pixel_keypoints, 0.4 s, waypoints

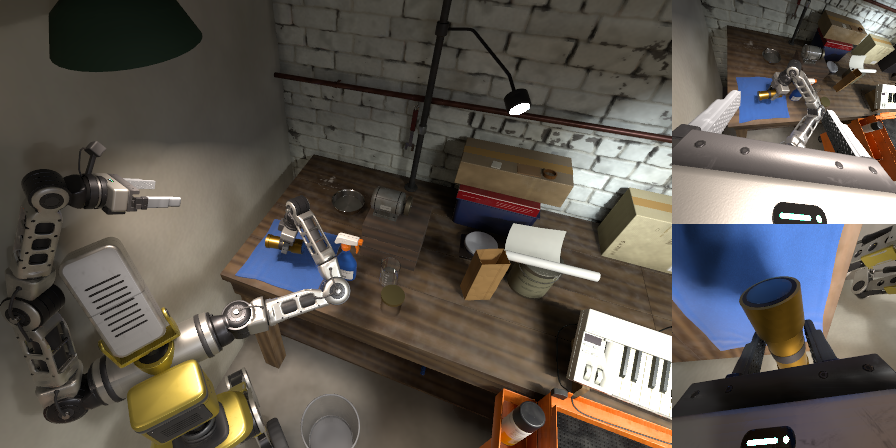R -176 74 1262, -26 62 74, -23 71 -67, 51. L -400 -71 798, 60 -5 80, 75 37 -54, 110. Base. Camera 1100, -1 -69 -72

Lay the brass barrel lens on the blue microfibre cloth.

R457497499453519496448538502 L266450500 B500500418
